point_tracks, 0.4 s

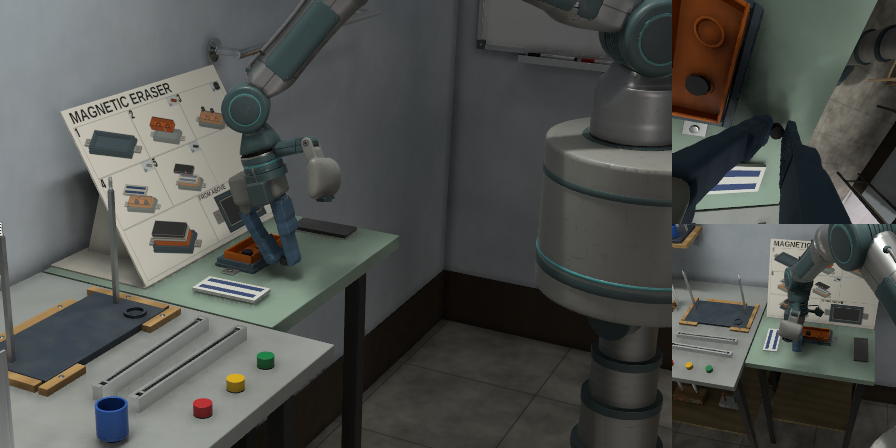R -73 52 1789, 26 94 21, 88 -15 -45, 16. Camera 691, 2 -94 -34
0: (268.3, 184.6, 1.763)
1: (279.3, 257.3, 1.797)
2: (298.8, 254.3, 1.780)

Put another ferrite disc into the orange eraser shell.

0: (256.0, 173.1, 1.781)
1: (270.2, 242.5, 1.824)
2: (289.2, 235.9, 1.825)
